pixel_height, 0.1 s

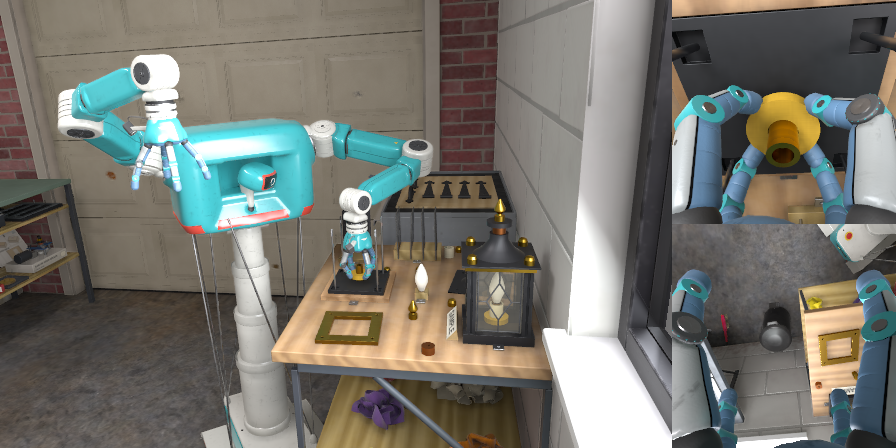R -354 223 1083, 0 100 0, 91 0 41, 126, tips 0 -73 123, 72 0 123, 0 72 123, -72 0 123. L 33 597 1428, 0 100 0, -87 1 -49, 47, tips 0 29 123, 30 0 123, 0 -31 123, -30 0 123. Base. Camera 645, -2 30 95, 100 6 0

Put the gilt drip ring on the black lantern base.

R171178422 L358275037500500500485t500483494i476500491m500525490r523500491 B500500500
